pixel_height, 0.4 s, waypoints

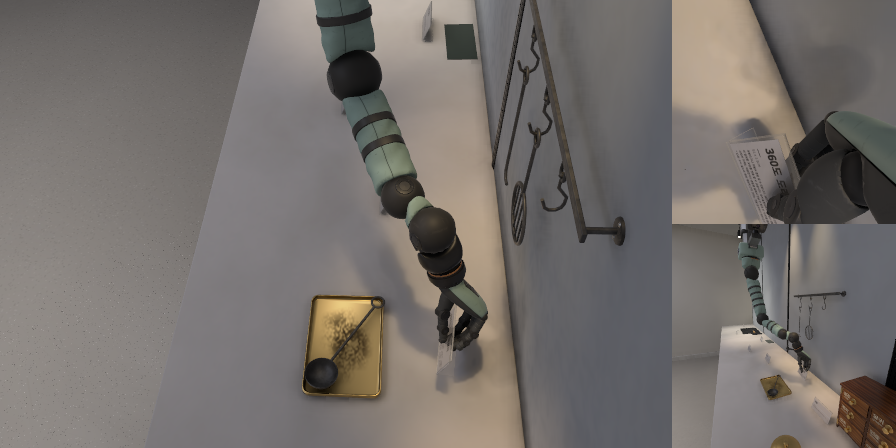R 143 1057 582, -32 83 -46, 92 39 5, 0, tips 15 39 124, 21 55 126, 5 52 125, -11 49 122, -28 49 109. Base. Camera 1142, -5 78 63, 100 6 0

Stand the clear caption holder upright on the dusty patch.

R367329089500494500500t502517493i499488495m500495498r500497498l499500500 B500500500
